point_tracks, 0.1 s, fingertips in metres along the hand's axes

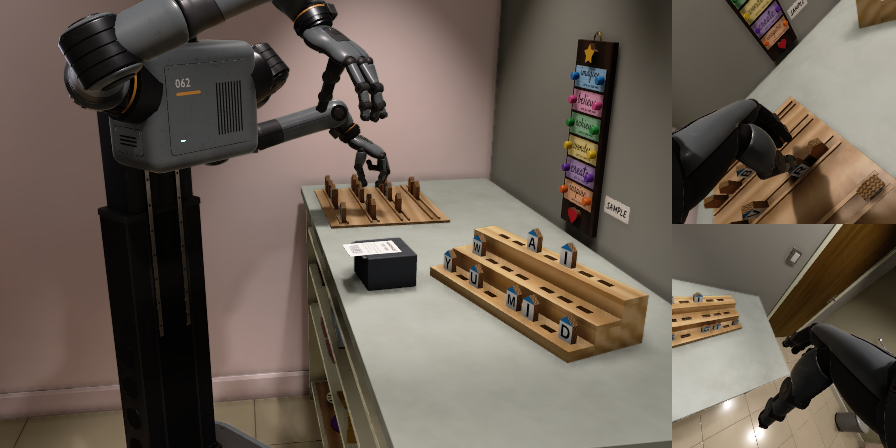R 22 -192 1125, 1 95 30, 77 19 -61, 96, tips 17 -13 122, 29 106 123, 6 107 125, -18 107 121. L 100 -120 1925, 1 95 31, -100 0 5, 21, tips 16 -28 124, 25 -65 125, 6 -65 125, -13 -40 67. Base. Camera 1400, -1 -95 -30
0: (348.1, 32.0, 1.088)
1: (321.7, 104.3, 1.160)
2: (376.3, 110.3, 1.089)
3 thumb: (0.017, -0.013, 0.122)
4 index: (0.029, 0.106, 0.123)
5 middle: (0.006, 0.107, 0.125)
6 ring: (-0.018, 0.107, 0.121)
10: (370.5, 138.9, 1.888)
11: (363.2, 180.8, 1.925)
12: (377.5, 180.8, 1.924)
13 thumb: (0.016, -0.028, 0.124)
14 index: (0.025, -0.065, 0.125)
15 middle: (0.006, -0.065, 0.125)
16 ring: (-0.013, -0.040, 0.067)
base: (0.000, 0.000, 0.000)

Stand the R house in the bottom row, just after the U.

0: (348.2, 32.0, 1.088)
1: (321.8, 104.3, 1.160)
2: (376.4, 110.3, 1.089)
10: (367.6, 138.7, 1.914)
11: (360.4, 180.2, 1.949)
12: (374.5, 179.7, 1.953)
13 thumb: (0.017, -0.028, 0.124)
16 ring: (-0.013, -0.040, 0.066)
